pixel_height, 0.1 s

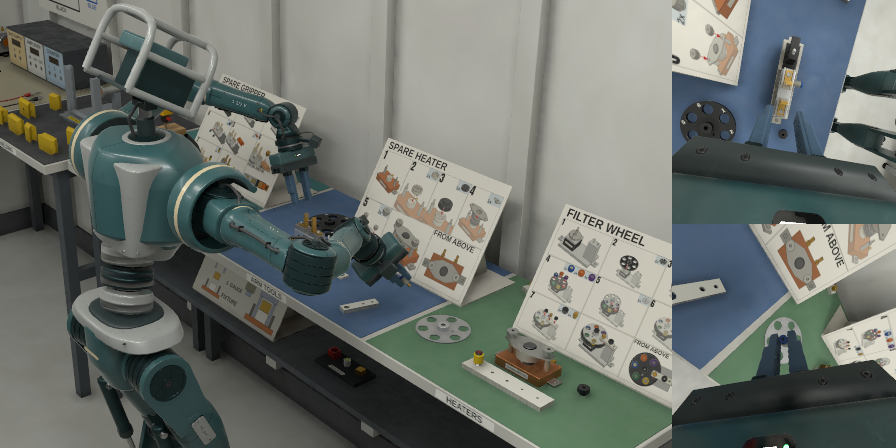R 156 1066 2045, 54 70 46, 73 -67 15, 12. L -74 1035 2413, 22 94 -27, -77 0 -64, 30. Base. Camera 1193, 0 42 91, 100 -1 0

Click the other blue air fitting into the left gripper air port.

R385268127485481488489 L300196158 B500500500
